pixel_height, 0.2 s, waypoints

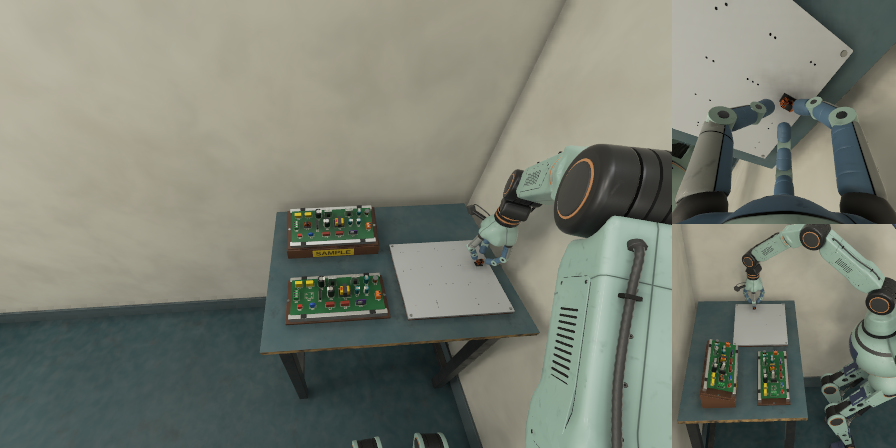R 431 637 474, 0 100 0, 100 0 7, 26, tips 0 -21 146, 18 10 146, -18 11 146. Base. Camera 685, 0 73 69, 100 0 0

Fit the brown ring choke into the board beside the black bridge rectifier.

R482255042501500499499t500500500i500500500m500500500 B500500500
